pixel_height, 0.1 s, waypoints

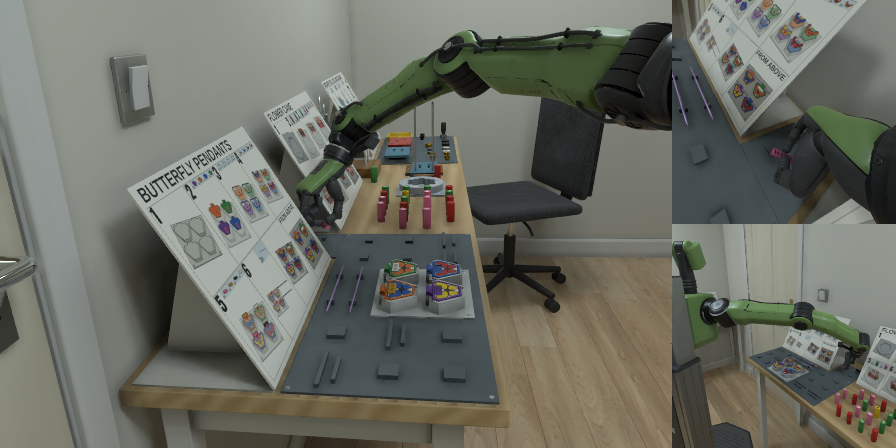R -48 383 1098, 8 98 -16, -91 0 -43, 1, tips 18 35 106, 19 56 107, 7 45 63, -10 42 56. Base. Camera 421, -2 32 95, 100 6 0

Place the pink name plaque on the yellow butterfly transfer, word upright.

R321203087499501500499t501503498i500496498m500499501r500500500 B500500500
